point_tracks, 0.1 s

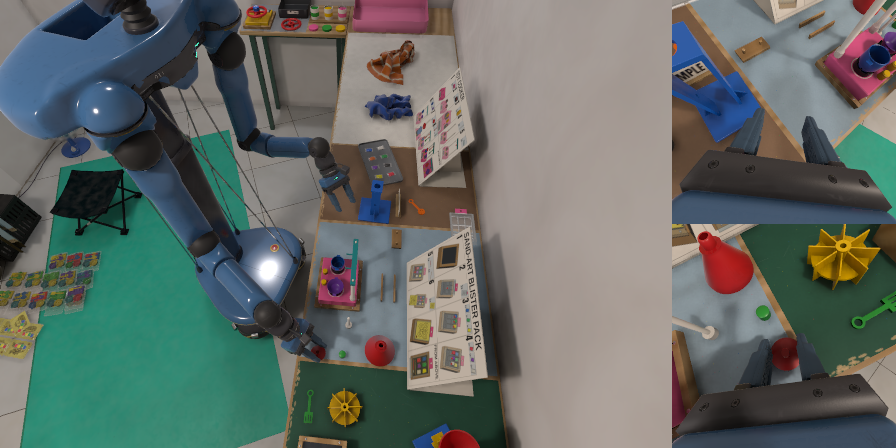R -54 392 1131, 61 63 48, -41 77 -49, 36. L 34 -74 1344, 41 84 36, -79 52 -32, 54. Base. Camera 1191, -3 -55 -84
0: (291.4, 331.5, 1.074)
1: (321.2, 342.2, 1.145)
2: (313.3, 359.2, 1.118)
10: (330.5, 173.7, 1.302)
11: (336.2, 208.0, 1.333)
12: (352.1, 197.8, 1.356)
base: (0.000, 0.000, 0.000)

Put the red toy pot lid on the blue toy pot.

0: (291.2, 331.6, 1.074)
1: (318.5, 347.7, 1.136)
2: (315.7, 353.8, 1.127)
10: (330.5, 173.7, 1.302)
11: (336.2, 208.0, 1.333)
12: (352.0, 197.7, 1.356)
